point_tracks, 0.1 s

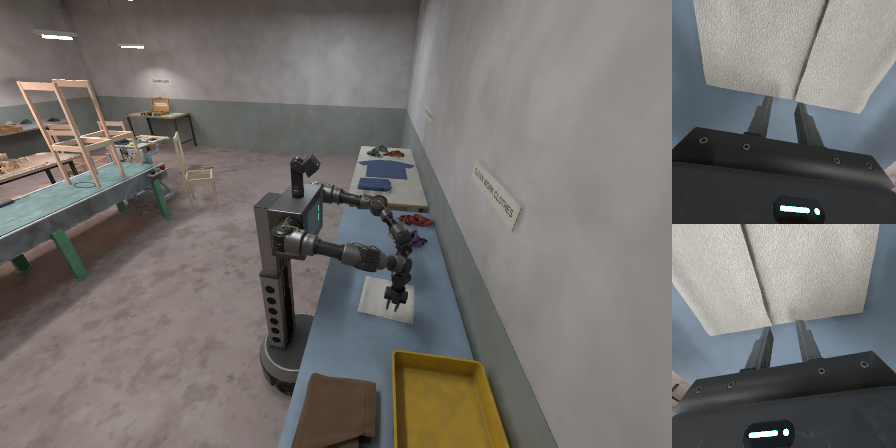R 290 439 1462, -13 84 52, 96 24 -15, 33. L 358 310 1685, -12 84 53, -96 -23 15, 32. Base. Camera 1180, 2 -86 -50
0: (396.0, 290.6, 1.400)
1: (385.5, 305.7, 1.466)
2: (395.5, 308.6, 1.458)
10: (399.2, 259.2, 1.621)
11: (390.1, 273.5, 1.689)
12: (398.8, 275.7, 1.681)
base: (0.000, 0.000, 0.000)

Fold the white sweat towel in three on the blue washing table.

0: (396.0, 290.6, 1.400)
1: (385.5, 305.8, 1.466)
2: (395.5, 308.6, 1.458)
base: (0.005, 0.000, 0.000)
